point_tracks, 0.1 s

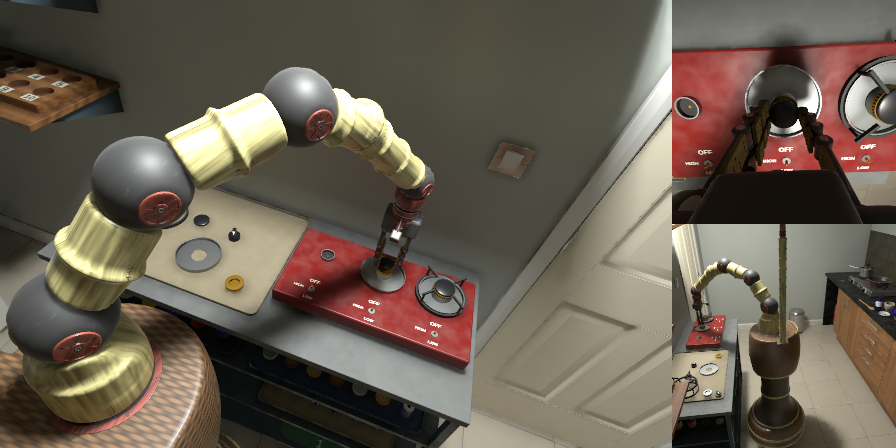R 146 99 1071, -14 72 68, 94 31 -14, 40. Base. Camera 912, 14 -72 -68
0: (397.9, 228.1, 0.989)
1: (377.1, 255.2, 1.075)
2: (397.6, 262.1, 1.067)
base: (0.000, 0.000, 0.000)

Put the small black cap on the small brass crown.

0: (397.4, 231.0, 0.996)
1: (378.1, 258.1, 1.082)
2: (395.6, 264.0, 1.075)
